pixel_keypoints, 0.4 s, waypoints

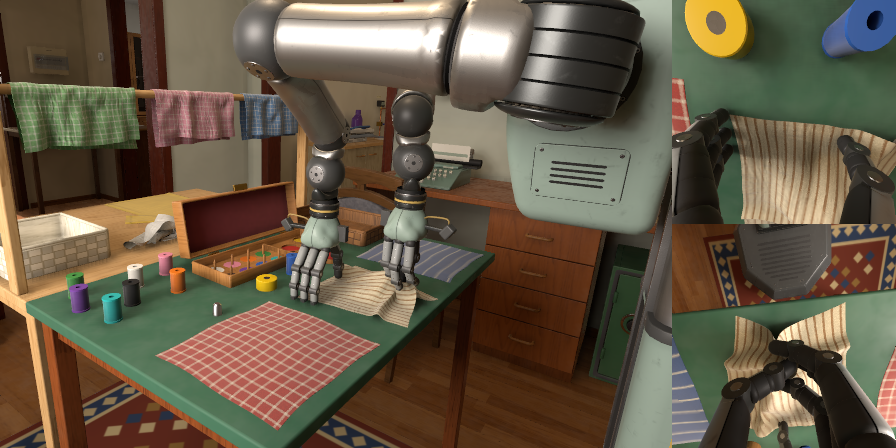R 134 108 883, -4 96 27, -59 20 -79, 0, tips 0 4 139, 23 -7 140, 0 16 149, -23 -6 140. L -29 123 936, -4 96 27, 48 -22 85, 122, tips 0 72 144, 23 -69 146, 0 -68 146, -23 -68 146. Base. Camera 389, 4 -96 -27

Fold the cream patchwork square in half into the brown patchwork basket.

R571493500568578500564582500t500513490i500501501m500475490r500499500 L487501499501568496467600502t500500500i500503500m500500500r500500500
